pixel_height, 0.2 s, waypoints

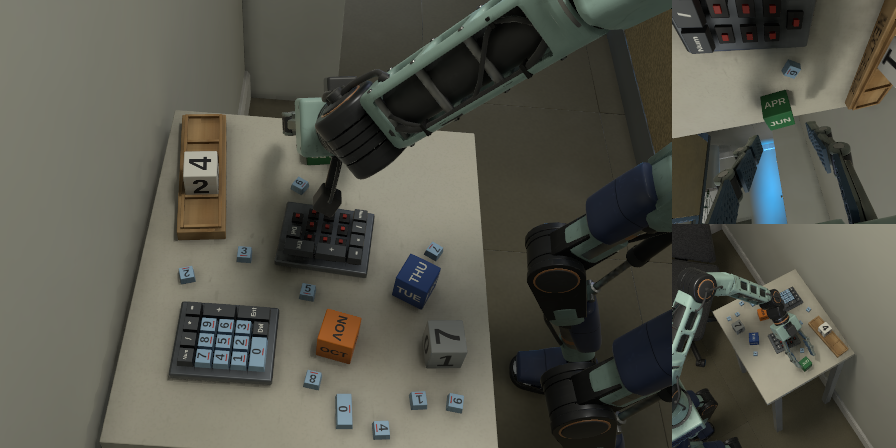R 32 723 675, -10 71 70, -99 -1 -12, 64. Camera 800, 5 81 58, 100 -6 0

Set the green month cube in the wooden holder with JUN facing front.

R323125069501500499500
